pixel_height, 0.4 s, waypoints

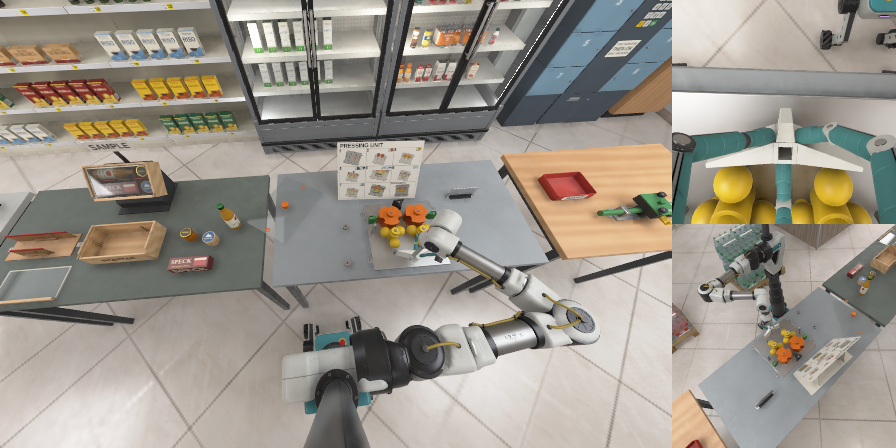R 350 924 361, 0 100 4, -92 -2 39, 23, tips 0 -16 198, 14 9 198, -18 10 199. Base. Camera 1014, 0 87 48, 100 1 0

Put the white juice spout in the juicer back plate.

R414256056500500500485t499511497i483494494m522487492 B500500500
